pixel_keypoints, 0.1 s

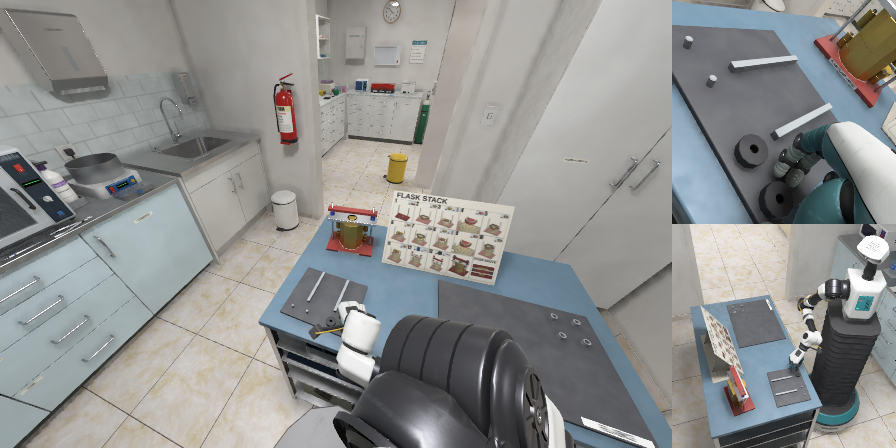R 30 321 694, 0 79 62, -11 -61 78, 40, tips 15 20 124, 24 74 125, 6 74 125, -10 40 66, -21 39 59. Base. Head -51 38. Camera 1558, 0 -79 -62

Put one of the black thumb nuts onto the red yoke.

R510620500510665505507641495t500505500i500496500m500495500r500500499l501500500 B500500500
